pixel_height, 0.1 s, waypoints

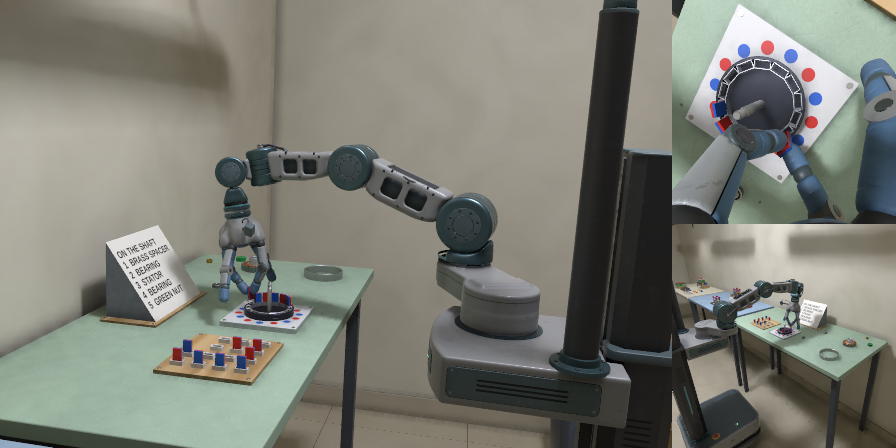R -179 389 1420, 19 98 -8, -89 21 40, 1, tips 0 -9 158, 103 0 153, 0 11 158, -103 0 153. Base. Camera 456, 1 16 99, 100 -5 0

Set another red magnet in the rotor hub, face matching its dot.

R248291054499500498499t500505497i500500500m500492496r499500500 B501500500
